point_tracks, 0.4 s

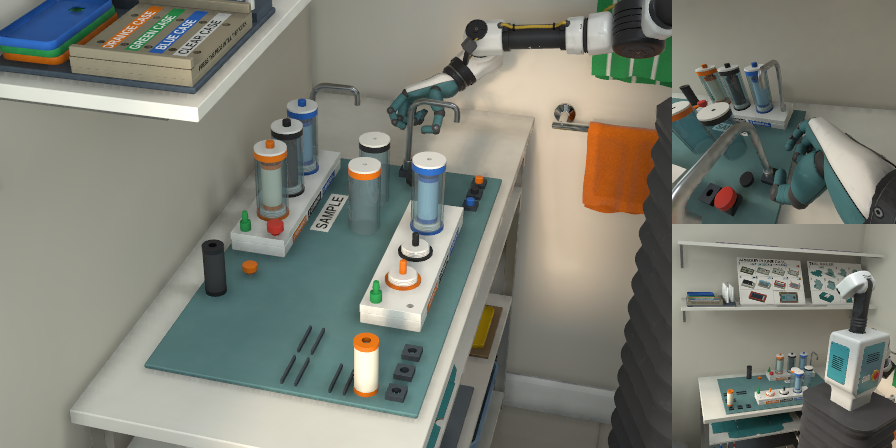R 151 -179 2222, -23 96 -17, -96 -19 22, 17, tips 17 24 107, 17 69 107, 6 43 74, -10 40 66, -21 40 60. Base. Camera 1889, -1 -86 -51
0: (424.1, 75.9, 2.242)
1: (420.3, 134.2, 2.218)
2: (402.3, 131.1, 2.226)
3: (0.017, 0.024, 0.107)
4: (0.017, 0.069, 0.107)
5: (0.006, 0.043, 0.074)
6: (-0.010, 0.040, 0.066)
7: (-0.021, 0.040, 0.060)
base: (0.000, 0.000, 0.000)

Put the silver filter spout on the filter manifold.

0: (424.2, 85.5, 2.252)
1: (420.3, 143.7, 2.228)
2: (402.5, 140.5, 2.236)
4: (0.017, 0.069, 0.108)
5: (0.006, 0.044, 0.074)
7: (-0.021, 0.039, 0.060)
